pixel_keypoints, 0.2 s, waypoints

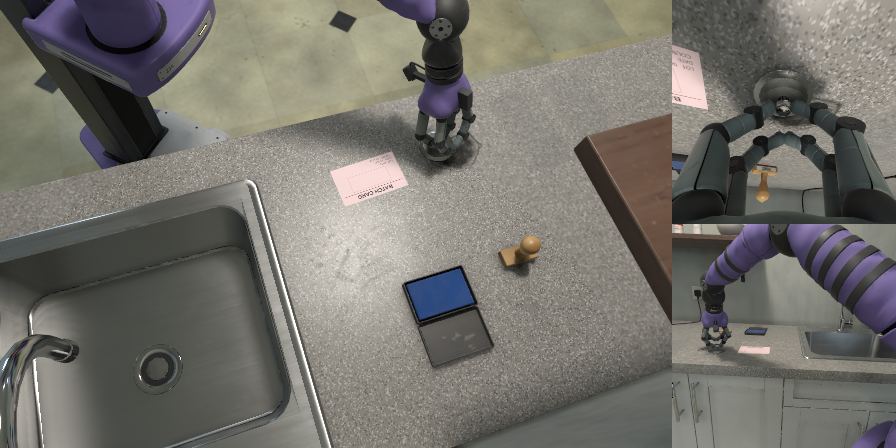R 205 -152 895, 20 61 77, 73 -61 29, 14, tips 18 -16 146, 18 15 146, -18 6 142, -18 -6 142. Camera 1705, 6 -37 -93

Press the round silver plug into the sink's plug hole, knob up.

R607298500605382502611372497t500514495i500482493m500491496r500509496
